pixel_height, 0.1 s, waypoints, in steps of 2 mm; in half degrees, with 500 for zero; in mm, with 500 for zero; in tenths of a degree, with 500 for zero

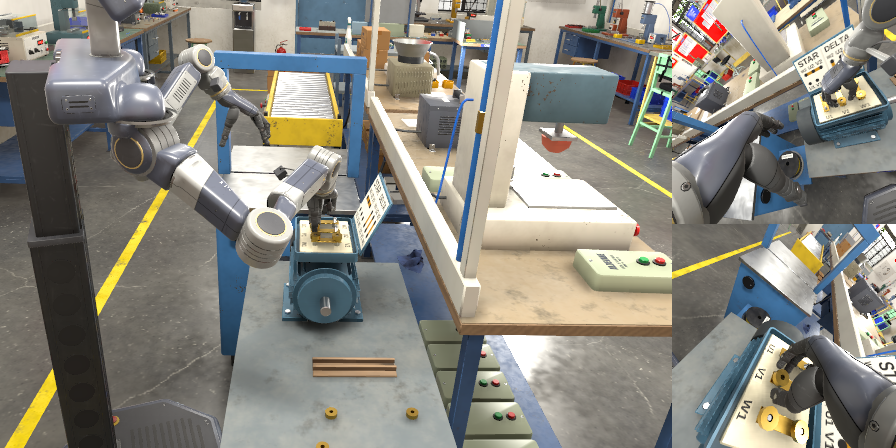R -23 636 1362, 0 100 -1, -1 1 100, 31, tips 15 24 125, 24 69 126, 6 70 125, -10 40 64, -22 40 56. L -219 450 1462, 0 100 0, -93 0 -37, 96, tips 15 12 123, 21 -106 124, 4 -106 125, -13 -107 122, -28 -104 102. Base. Camera 1631, 2 42 91, 100 -5 0

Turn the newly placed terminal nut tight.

R314223498500423500498t500503500i500497500m500498500r500500502l501499503 L244140591500500500500 B500500500
